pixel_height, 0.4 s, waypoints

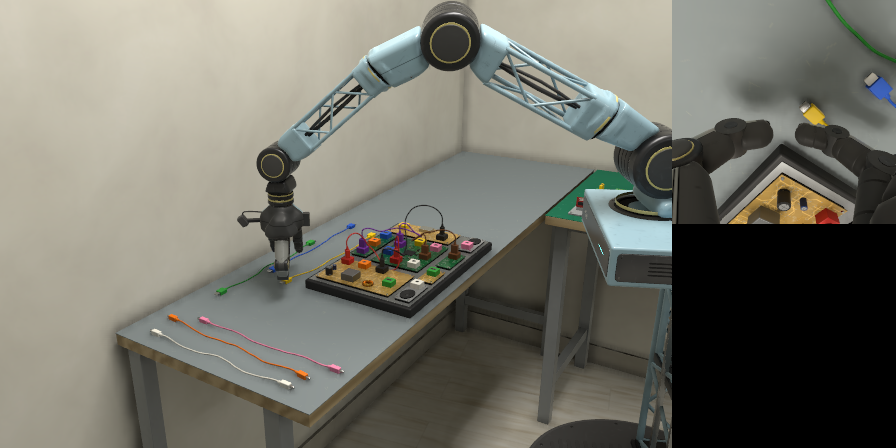R -141 696 1499, -1 100 0, -1 0 100, 20, tips 0 -22 158, 30 124 157, 0 21 160, -30 123 159. Base. Camera 739, -1 36 93, 100 3 0

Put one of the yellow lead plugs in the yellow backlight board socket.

R285267042500442500509t500496500i500500500m500503500r500503498 B500500500
